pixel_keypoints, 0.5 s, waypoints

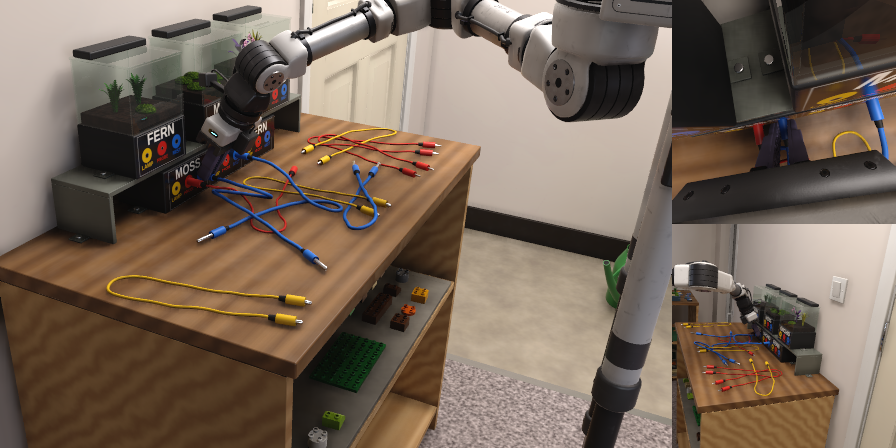R -222 -94 1253, -47 68 56, 42 -38 82, 11. Camera 525, 5 -90 -44

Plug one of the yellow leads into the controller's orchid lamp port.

R400338499366423495380411503
